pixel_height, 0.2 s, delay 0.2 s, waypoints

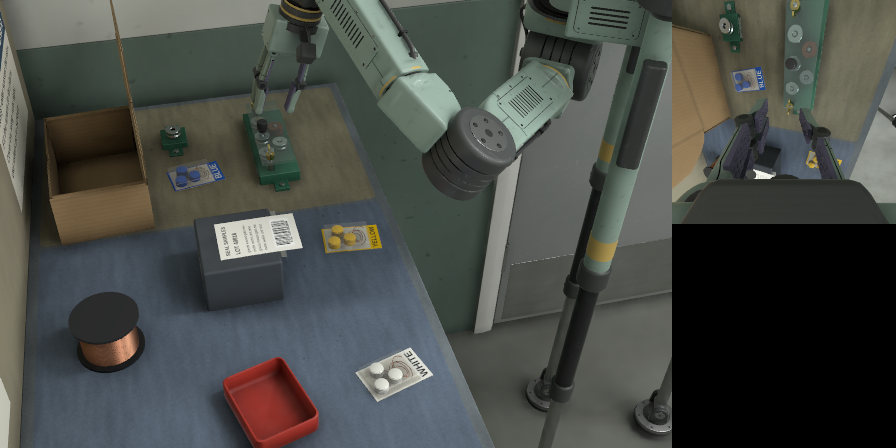R -96 752 1168, -29 96 -4, 93 29 24, 40. Base. Camera 895, 0 66 76, 100 0 0

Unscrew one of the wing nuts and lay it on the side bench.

R269130095504498469500 B500500500
